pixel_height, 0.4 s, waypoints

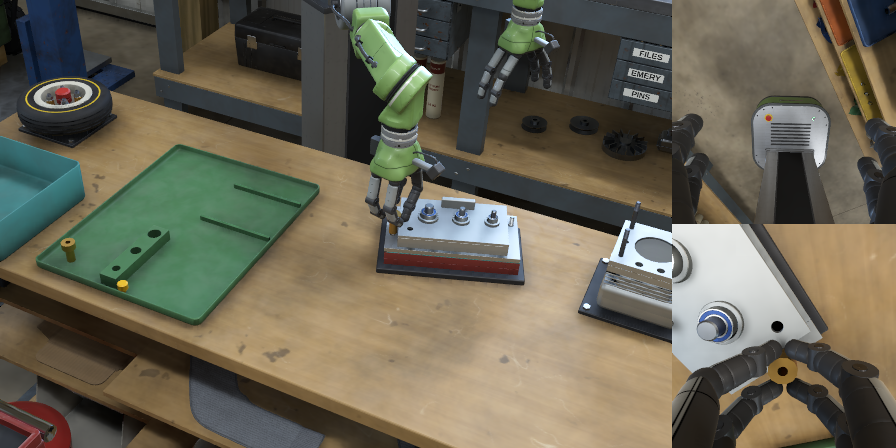R 118 890 1234, 0 100 0, -64 0 -77, 2, tips 18 -9 147, 18 9 147, -18 9 147, -18 -9 147. L 388 849 1629, 0 100 0, -84 0 -54, 126, tips 18 74 147, 18 -74 147, -18 -74 147, -18 74 147. Base. Camera 984, 1 60 80, 100 -2 0

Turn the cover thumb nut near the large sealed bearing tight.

R393211093500561500498t500519490i500473484m500474485r500526485 L514087134500500500500 B500500500
